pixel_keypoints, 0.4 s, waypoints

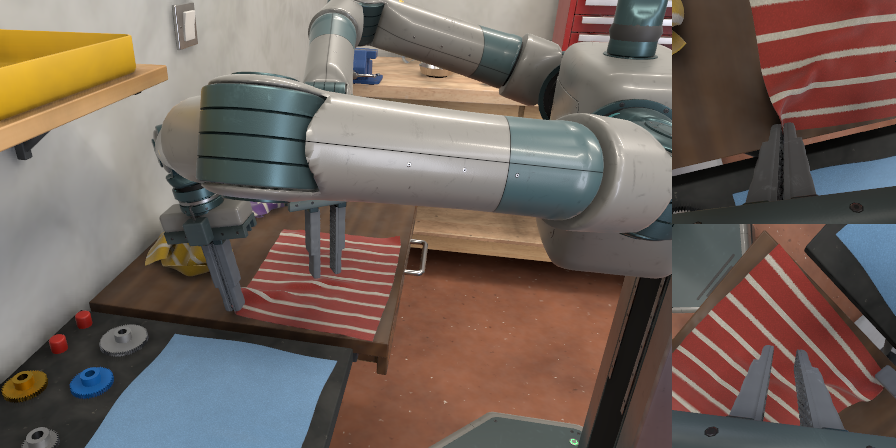R -17 68 882, -1 89 45, -92 17 -36, 24. L -161 122 866, 20 90 40, 96 -9 -27, 2. Base. Camera 1333, 1 -89 -45

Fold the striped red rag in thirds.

R511491444523595440498597454 L376513500403612501393613499 B500500500
